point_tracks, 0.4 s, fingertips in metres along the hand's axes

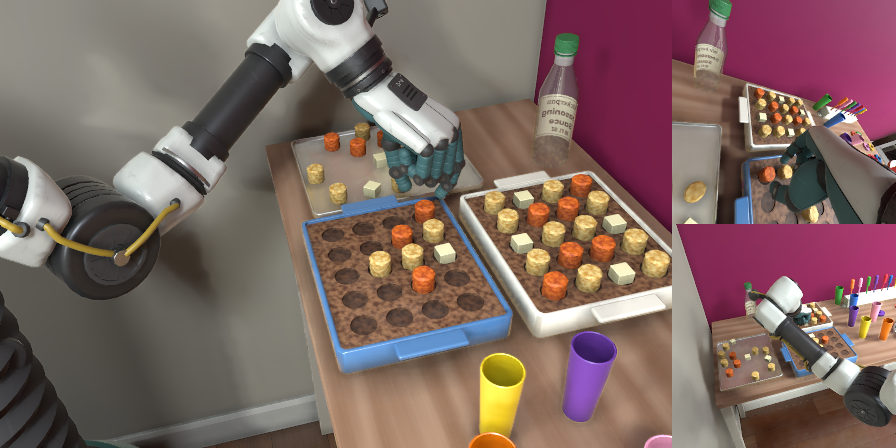R 99 -44 707, 8 78 62, 90 21 -37, 15, tips 16 26 124, 16 69 125, 6 42 70, -10 40 61, -22 40 56. Base. Camera 487, -8 -78 -61
0: (423.1, 87.4, 0.633)
1: (407.4, 181.2, 0.714)
2: (436.6, 186.9, 0.701)
3 thumb: (0.016, 0.026, 0.124)
4 index: (0.016, 0.069, 0.125)
5 middle: (0.006, 0.042, 0.070)
6 ring: (-0.010, 0.040, 0.061)
7 little: (-0.022, 0.040, 0.056)
base: (0.000, 0.000, 0.000)

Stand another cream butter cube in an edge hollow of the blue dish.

0: (399.9, 59.5, 0.691)
1: (386.0, 151.3, 0.768)
2: (415.6, 151.9, 0.762)
3 thumb: (0.015, 0.025, 0.124)
4 index: (0.015, 0.069, 0.125)
5 middle: (0.006, 0.043, 0.074)
6 ring: (-0.010, 0.040, 0.064)
7 little: (-0.021, 0.039, 0.059)
